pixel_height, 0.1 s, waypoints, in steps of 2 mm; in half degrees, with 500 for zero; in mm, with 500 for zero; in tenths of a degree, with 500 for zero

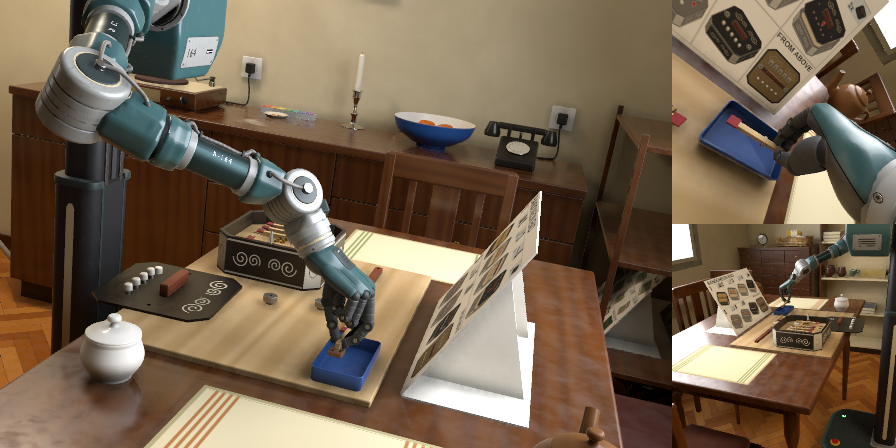R 73 483 1059, -2 100 -10, 96 0 -27, 3, tips 15 39 124, 24 56 125, 6 57 125, -10 43 56, -22 42 51. Base. Camera 1321, 4 28 96, 99 -13 0

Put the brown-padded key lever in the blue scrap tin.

R341340414500499501497t502518492i498490496m499491496r500500500l501499500 B500500500
